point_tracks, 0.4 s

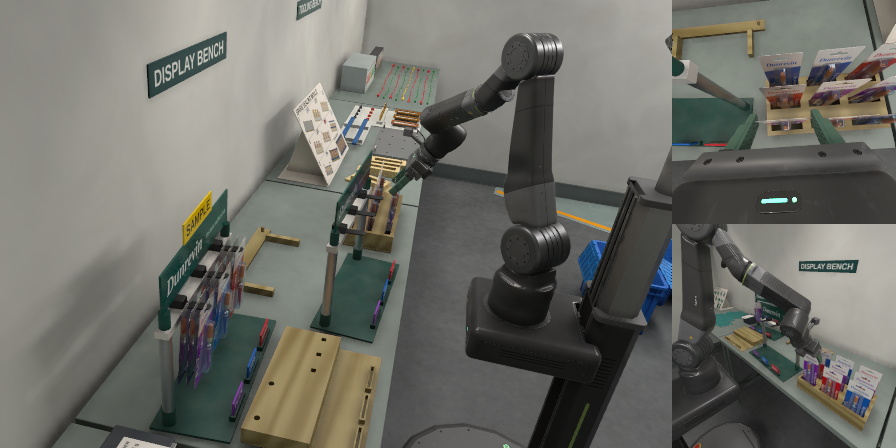R 176 -116 1704, -64 62 45, 19 -45 88, 75. Base. Camera 880, 10 -88 -47
0: (422.7, 157.3, 1.650)
1: (392.4, 190.6, 1.662)
2: (395.5, 178.2, 1.746)
base: (0.000, 0.000, 0.000)

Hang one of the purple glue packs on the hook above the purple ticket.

0: (426.5, 139.9, 1.606)
1: (395.4, 174.0, 1.620)
2: (398.6, 162.4, 1.702)
